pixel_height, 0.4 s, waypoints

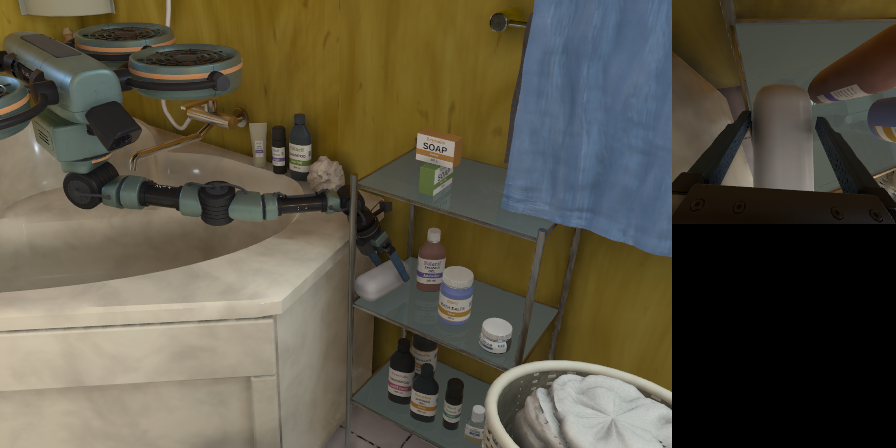R 150 847 1331, 46 88 11, 59 -21 -78, 80. Camera 884, 0 47 88, 100 -1 0

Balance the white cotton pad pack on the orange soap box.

R391272035500500501497
